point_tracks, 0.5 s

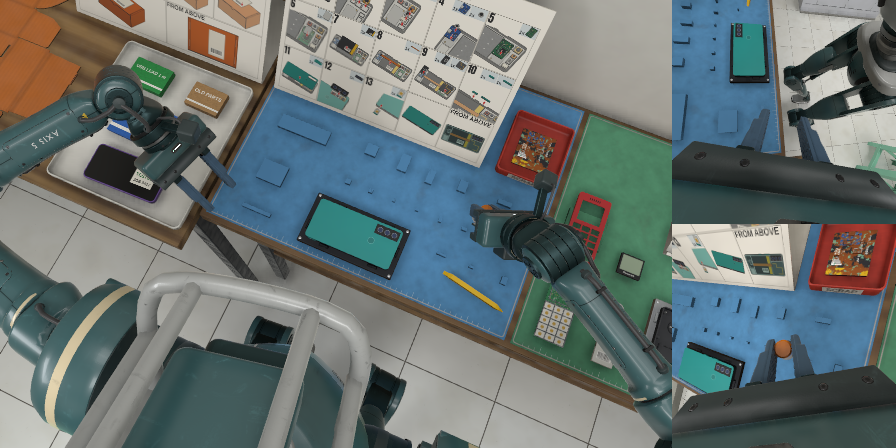R 248 -20 919, -18 -28 94, 98 2 19, 20. L -189 -51 872, 51 61 61, -63 74 -22, 40. Base. Camera 949, -1 -29 -96
0: (518.9, 232.4, 0.806)
1: (472.1, 210.5, 0.915)
2: (494.7, 211.0, 0.923)
10: (163.0, 137.6, 0.799)
11: (202.7, 205.0, 0.865)
12: (228.5, 177.3, 0.879)
base: (0.000, 0.000, 0.000)

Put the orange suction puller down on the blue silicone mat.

0: (505.0, 245.1, 0.799)
1: (456.5, 230.0, 0.908)
2: (466.8, 225.9, 0.913)
10: (163.0, 137.6, 0.799)
11: (202.7, 205.1, 0.866)
12: (228.5, 177.4, 0.879)
